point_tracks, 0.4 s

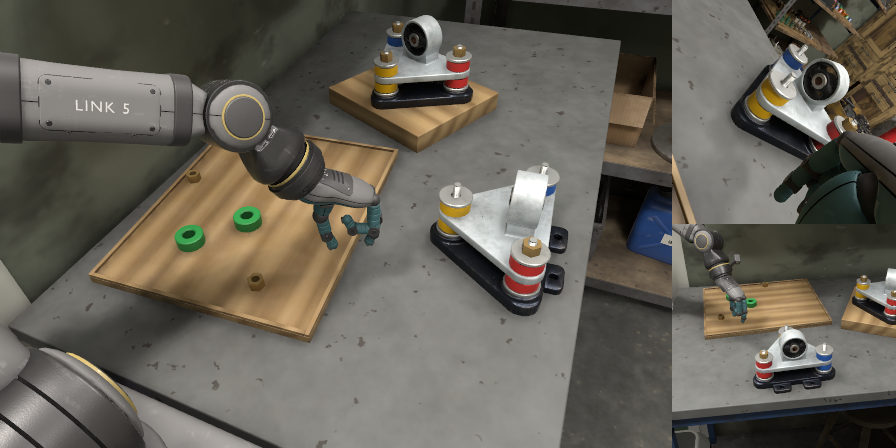R 18 18 628, 6 74 67, 99 -10 2, 19, tips 12 17 105, 13 61 106, 6 36 62. Base. Camera 516, -6 -74 -67
0: (345.0, 155.3, 0.547)
1: (333.9, 239.7, 0.627)
2: (366.2, 236.4, 0.628)
3: (0.012, 0.017, 0.105)
4: (0.013, 0.061, 0.106)
5: (0.006, 0.036, 0.062)
base: (0.000, 0.000, 0.000)

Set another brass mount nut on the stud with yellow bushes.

0: (255.6, 179.1, 0.562)
1: (255.9, 261.1, 0.639)
2: (286.6, 252.4, 0.647)
